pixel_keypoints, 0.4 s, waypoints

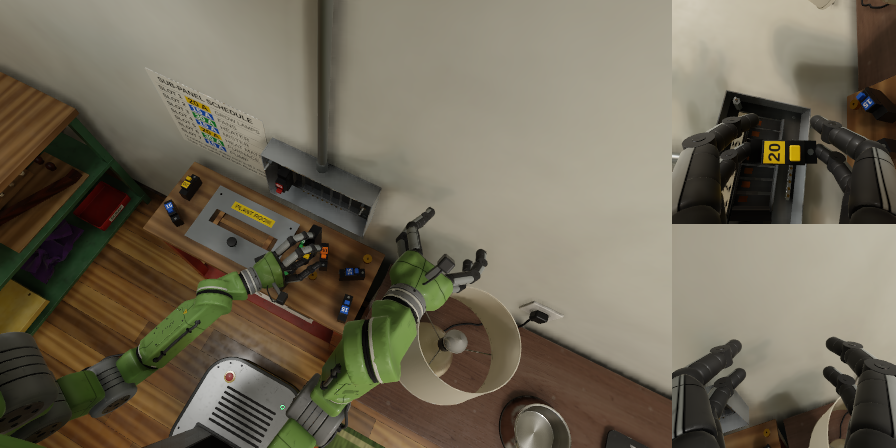R 191 28 641, 57 -54 62, 75 65 -13, 90, tips 18 -53 146, 18 53 147, -18 53 147, -18 -53 147. L -57 70 932, 85 -38 36, -5 62 78, 54, tips 18 35 146, 18 -35 147, -18 -43 147, -18 42 147. Base. Camera 1972, 4 -39 -92

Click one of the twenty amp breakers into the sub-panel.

R579590499584490500637556499t500500500i500501499m500501499r500499499 L436558519479534511479516493t500501500i500500500m500544487r500457487 B500500500
